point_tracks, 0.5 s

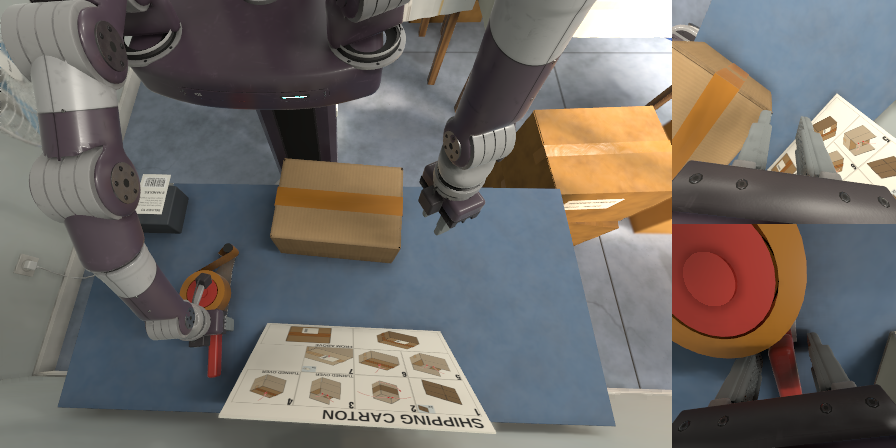R -286 247 773, 2 35 94, 100 -9 1, 52. L 184 -9 585, 7 42 90, 40 82 -41, 30. Base. Camera 825, -2 -34 -94
0: (195.0, 322.2, 0.660)
1: (201.5, 326.7, 0.772)
2: (231.1, 323.8, 0.773)
10: (453.5, 182.7, 0.476)
11: (443.2, 229.3, 0.574)
12: (428.7, 207.1, 0.595)
base: (0.000, 0.000, 0.000)

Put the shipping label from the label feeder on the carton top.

0: (182.9, 319.5, 0.616)
1: (191.3, 326.2, 0.727)
2: (222.9, 322.0, 0.729)
10: (453.1, 182.4, 0.477)
11: (442.9, 229.0, 0.575)
12: (428.5, 206.8, 0.595)
